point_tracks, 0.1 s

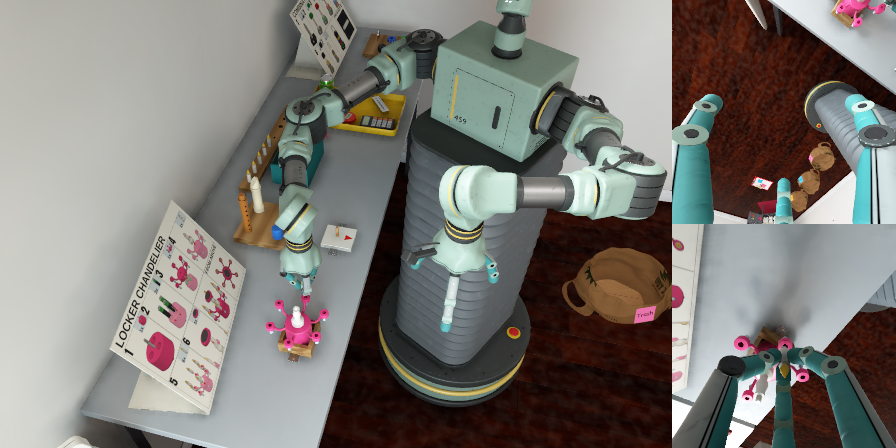R -78 147 1377, 2 69 72, 98 14 -16, 8, tips 0 -12 147, 11 6 147, -10 5 146. L 209 114 1036, 3 69 73, -71 -50 49, 142, tips 0 82 147, 71 -41 147, -71 -41 147. Base. Camera 1236, -2 -69 -72
0: (299.3, 251.7, 1.290)
1: (296.8, 283.3, 1.379)
2: (308.1, 285.2, 1.375)
3: (0.000, -0.012, 0.147)
4: (0.011, 0.006, 0.147)
5: (-0.010, 0.005, 0.146)
10: (459.3, 242.2, 0.949)
11: (415.4, 262.5, 1.076)
12: (488.5, 311.9, 0.996)
13: (0.000, 0.082, 0.147)
14: (0.071, -0.041, 0.147)
15: (-0.071, -0.041, 0.147)
base: (0.000, 0.000, 0.000)

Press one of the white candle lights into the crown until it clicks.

0: (300.7, 253.7, 1.293)
1: (299.8, 285.4, 1.382)
2: (307.8, 286.7, 1.378)
3: (0.000, -0.005, 0.143)
4: (0.000, 0.000, 0.141)
5: (0.000, 0.000, 0.141)
10: (459.3, 242.3, 0.949)
11: (415.5, 262.6, 1.076)
12: (488.5, 312.0, 0.996)
